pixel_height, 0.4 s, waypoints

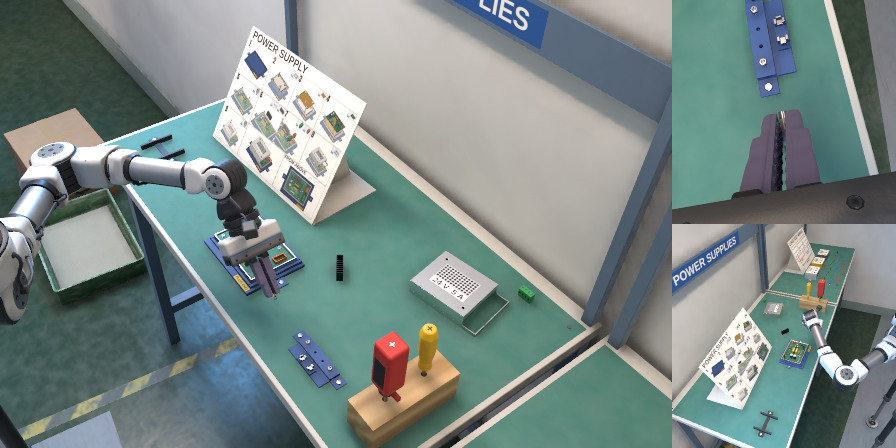R -120 1004 855, 36 79 -50, -82 0 -58, 5. Base. Camera 1094, 0 70 72, 100 0 0

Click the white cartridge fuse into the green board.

R237235090500500500495
